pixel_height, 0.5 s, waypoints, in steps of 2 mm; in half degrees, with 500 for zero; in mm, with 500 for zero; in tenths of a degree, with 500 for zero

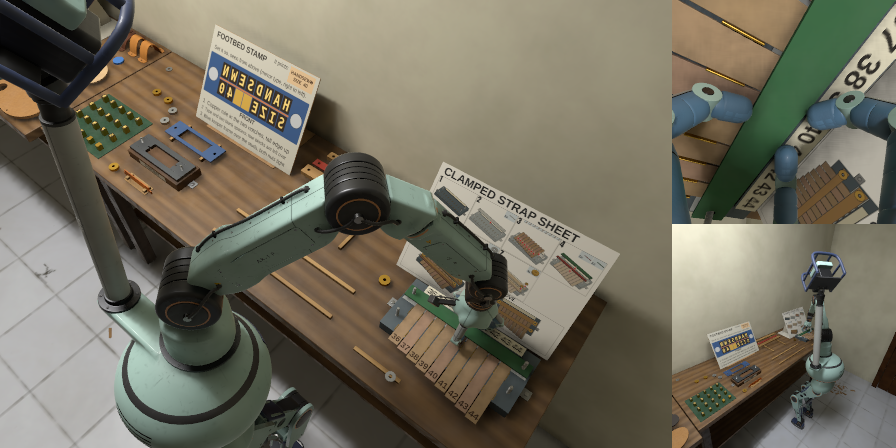R 309 1097 551, 6 100 8, 64 -10 76, 40, tips 0 -33 133, 22 14 132, -21 14 132. Base. Camera 1954, 0 79 61, 100 0 0

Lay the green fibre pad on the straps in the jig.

R467326428500500500511t500495506i505503500m495503500 B500500500
